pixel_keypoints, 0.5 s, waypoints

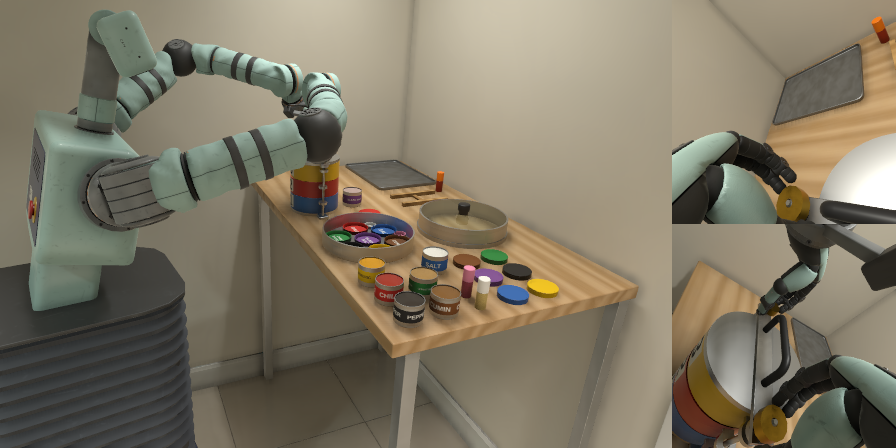R -28 -170 1283, -3 92 38, 23 -37 90, 34, tips 13 16 105, 20 63 105, 6 63 105. L -80 -229 1419, -2 93 38, -39 34 -85, 34, tips 13 -16 105, 20 -63 105, 5 -62 105. Base. Camera 503, 3 -92 -38

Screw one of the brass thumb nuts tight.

R489327501485401504490394498t500502500i500499500m500499500 L470311500467378503474374498t500498500i500501500m500501500 B500500500
